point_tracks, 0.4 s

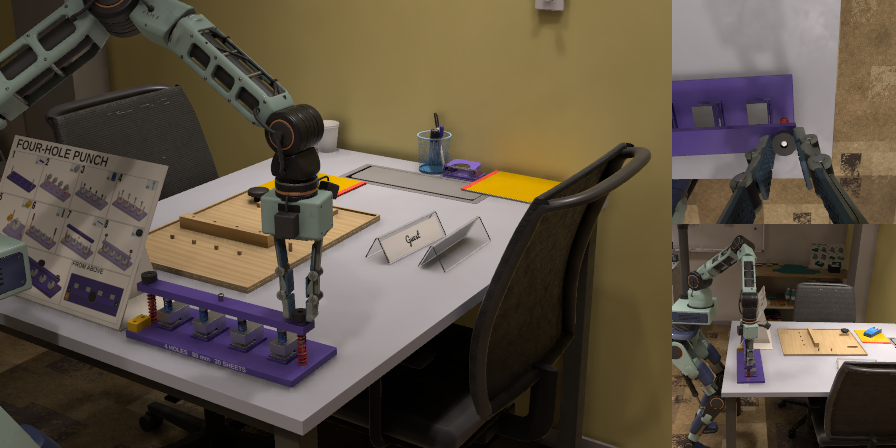R -56 125 1546, 2 94 34, 94 10 -34, 25. Base. Camera 762, -2 -94 -34
0: (296.9, 231.4, 1.505)
1: (285.9, 301.8, 1.553)
2: (312.8, 305.6, 1.538)
base: (0.000, 0.000, 0.000)

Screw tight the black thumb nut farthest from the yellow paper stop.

0: (296.1, 232.7, 1.505)
1: (294.3, 301.0, 1.561)
2: (302.3, 309.5, 1.530)
